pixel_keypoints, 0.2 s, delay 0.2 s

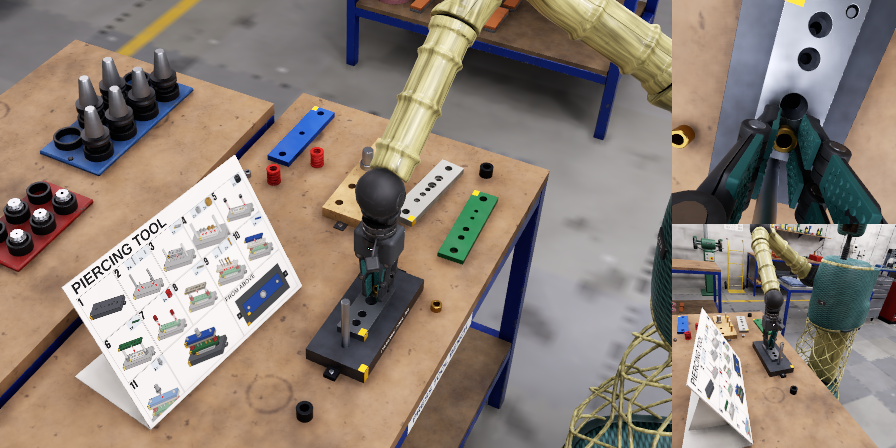R 80 114 1811, 1 73 69, -88 -32 35, 18. Base. Camera 1387, 0 -73 -68

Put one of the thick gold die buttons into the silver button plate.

R542521500556596498526580503 B500500500
